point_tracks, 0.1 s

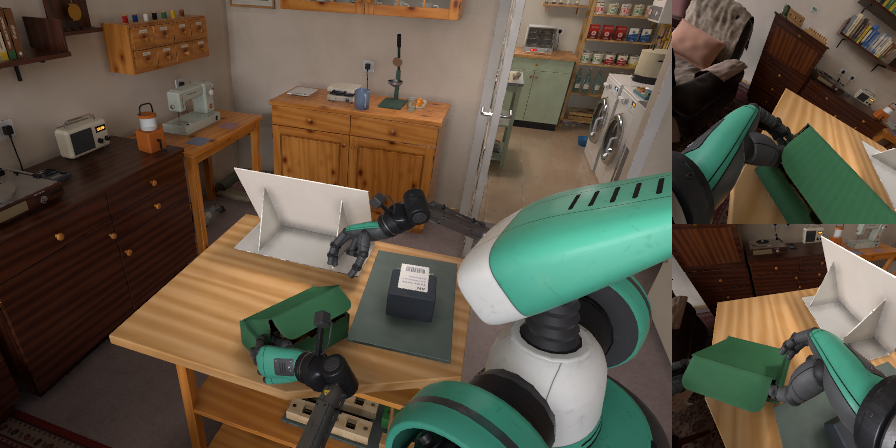R 16 98 1036, -43 90 6, -62 -34 71, 52, tips 15 13 125, 24 81 125, 6 80 125, -10 40 66, -21 39 60. L -141 253 959, -23 -7 97, 97 -9 22, 0, tips 18 -42 124, 25 -58 127, 7 -56 126, -10 -43 56, -22 -42 50. Base. Camera 791, 3 -87 -49
0: (364.1, 218.7, 1.029)
1: (351.9, 271.6, 1.011)
2: (332.3, 259.0, 1.062)
3: (0.015, 0.013, 0.125)
4: (0.024, 0.081, 0.125)
5: (0.006, 0.080, 0.125)
6: (-0.010, 0.040, 0.066)
7: (-0.021, 0.039, 0.060)
10: (275.3, 361.1, 0.842)
11: (274.5, 339.7, 0.961)
12: (265.1, 341.1, 0.956)
13: (0.018, -0.042, 0.124)
14: (0.025, -0.058, 0.127)
15: (0.007, -0.056, 0.126)
16: (-0.010, -0.043, 0.056)
17: (-0.022, -0.042, 0.050)
base: (0.000, 0.000, 0.000)

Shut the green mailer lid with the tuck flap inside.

0: (345.5, 226.9, 0.978)
1: (340.8, 284.0, 0.975)
2: (319.9, 269.9, 1.027)
3: (0.015, 0.012, 0.125)
4: (0.024, 0.082, 0.125)
5: (0.006, 0.082, 0.125)
7: (-0.021, 0.039, 0.059)
10: (274.4, 361.6, 0.843)
11: (274.3, 340.4, 0.962)
12: (265.0, 341.7, 0.958)
13: (0.020, -0.067, 0.112)
14: (0.022, -0.046, 0.123)
15: (0.006, -0.048, 0.123)
16: (-0.010, -0.044, 0.055)
